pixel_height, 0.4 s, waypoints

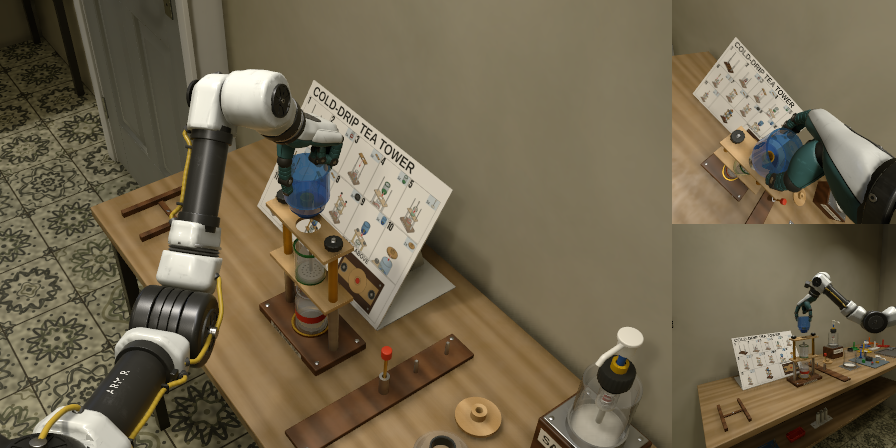R -43 783 978, 0 100 0, 64 0 76, 65, tips 15 6 125, 24 86 126, 6 86 125, -10 42 56, -22 42 51. Base. Camera 1148, 0 67 74, 100 0 0

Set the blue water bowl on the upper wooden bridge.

R306179352500500500485t501521499i499490500m500490499r499500501l500500500 B500500500
